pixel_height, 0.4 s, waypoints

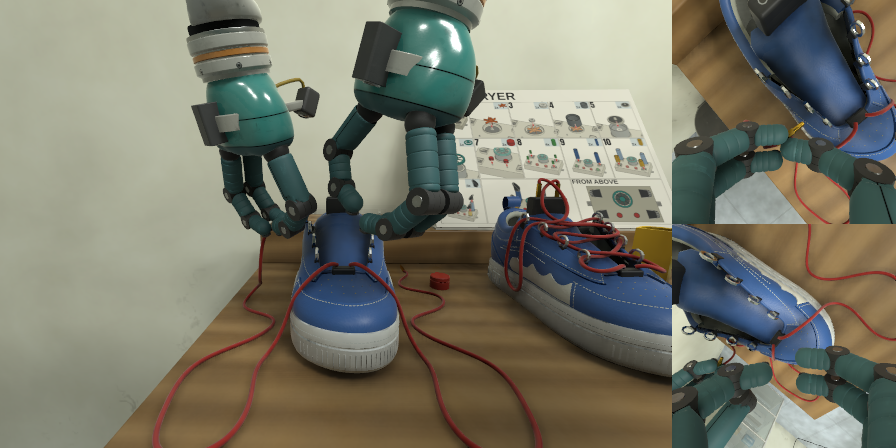R 23 42 244, -26 94 23, 57 34 -75, 18, tips 0 -18 129, 12 17 130, -12 17 131. L -59 62 298, 15 94 29, 71 11 -70, 0, tips 0 6 129, 12 -5 131, -12 -8 129. Base. Head 0 10. Camera 159, 0 17 98, 100 0 0

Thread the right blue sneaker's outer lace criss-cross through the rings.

R356250095497507501501t500500500i500500500m500500500 L284250082505521501500t500497499i500502499m500500500 B500500500 E501500
